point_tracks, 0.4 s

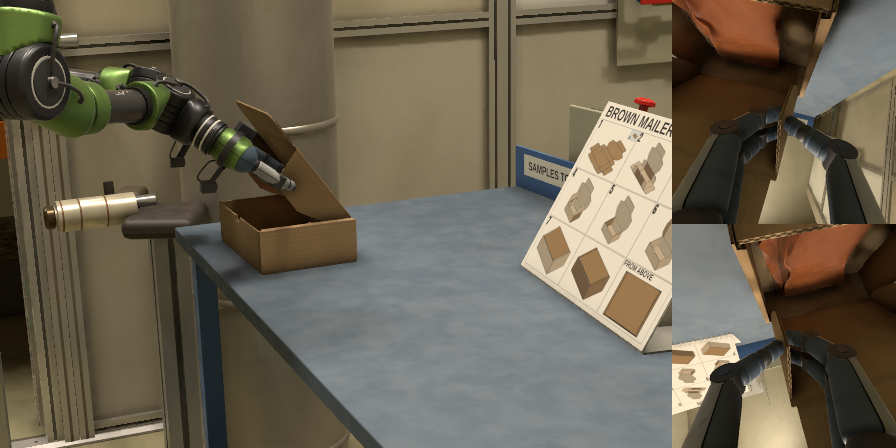R -82 -69 1855, 71 42 56, -43 -38 82, 0, tips 0 -8 144, 12 8 146, -12 7 145. L -157 -118 2049, 83 49 25, -26 -5 96, 0, tips 0 8 144, 12 -8 145, -12 -7 146. Base. Camera 536, -4 -97 -25
0: (230.2, 148.1, 1.788)
1: (287.7, 183.7, 1.847)
2: (282.9, 179.5, 1.864)
3: (0.000, -0.008, 0.144)
4: (0.012, 0.008, 0.146)
5: (-0.012, 0.007, 0.145)
10: (192.3, 125.1, 2.020)
11: (248.0, 158.8, 2.059)
12: (250.1, 158.7, 2.040)
13: (0.000, 0.008, 0.144)
14: (0.012, -0.008, 0.145)
15: (-0.012, -0.007, 0.146)
base: (0.000, 0.000, 0.000)

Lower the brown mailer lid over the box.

0: (223.9, 161.2, 1.789)
1: (283.7, 192.5, 1.848)
2: (278.8, 188.4, 1.865)
3: (0.000, 0.003, 0.140)
4: (0.012, -0.003, 0.141)
5: (-0.012, 0.002, 0.143)
10: (186.0, 137.3, 2.020)
11: (243.8, 167.2, 2.060)
12: (245.7, 167.3, 2.040)
13: (0.000, -0.001, 0.140)
14: (0.012, 0.002, 0.140)
15: (-0.012, 0.002, 0.141)
